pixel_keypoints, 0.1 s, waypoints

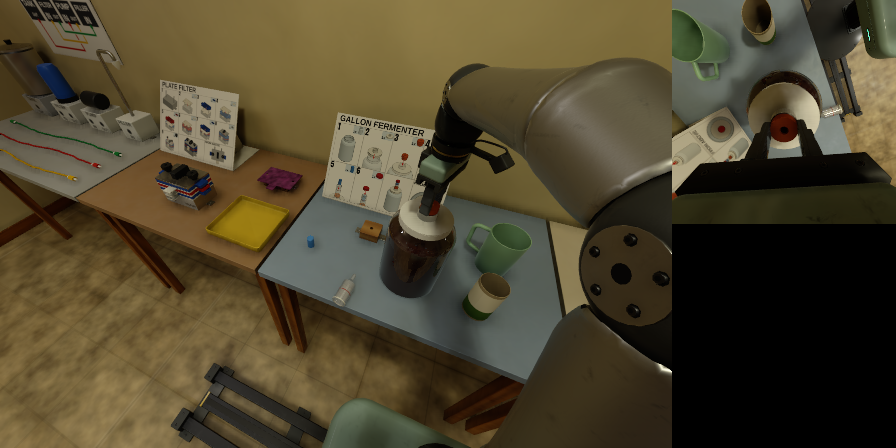R 202 -43 556, 0 69 72, -70 52 -50, 36. Base. Camera 649, 0 -69 -72

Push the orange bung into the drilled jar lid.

R610396506603457515582484492 B500500500
